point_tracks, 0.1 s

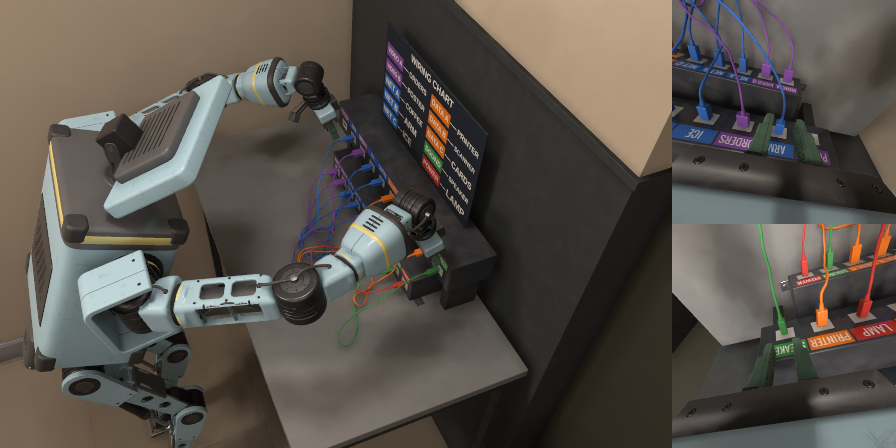R 230 77 1532, 31 54 78, -37 -69 62, 25. L -11 -268 1869, 29 55 78, -38 -68 62, 29. Base. Camera 1388, 1 -68 -74
0: (421.5, 228.5, 1.438)
1: (436.3, 262.4, 1.518)
2: (427.6, 248.7, 1.546)
10: (318.6, 101.3, 1.775)
11: (328.1, 125.4, 1.884)
12: (334.4, 135.5, 1.854)
base: (0.000, 0.000, 0.000)

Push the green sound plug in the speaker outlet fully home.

0: (421.2, 229.7, 1.441)
1: (436.1, 263.4, 1.521)
2: (427.4, 249.7, 1.549)
10: (318.7, 101.3, 1.775)
11: (328.2, 125.4, 1.885)
12: (334.5, 135.5, 1.854)
